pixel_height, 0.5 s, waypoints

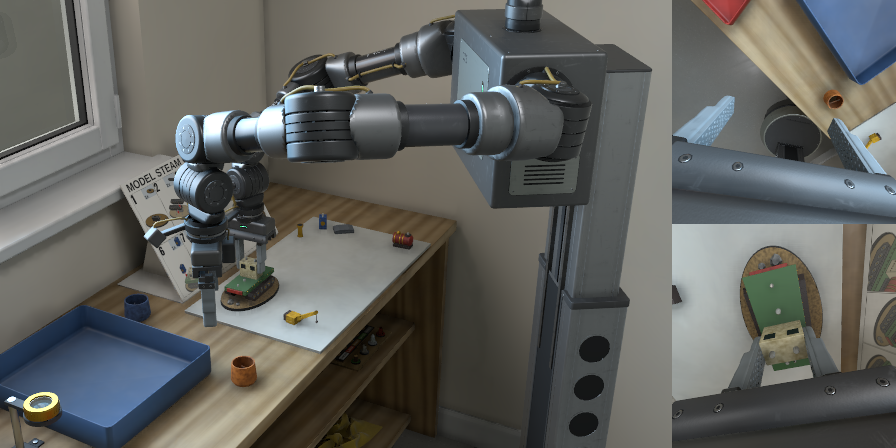R -194 955 1838, 0 100 -1, -90 0 43, 43. L -209 758 1327, 0 100 0, -9 0 100, 110. Base. Camera 1034, 0 42 91, 100 0 0

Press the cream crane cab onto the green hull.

R250264078500500500513 L210300276500500500500 B500500500
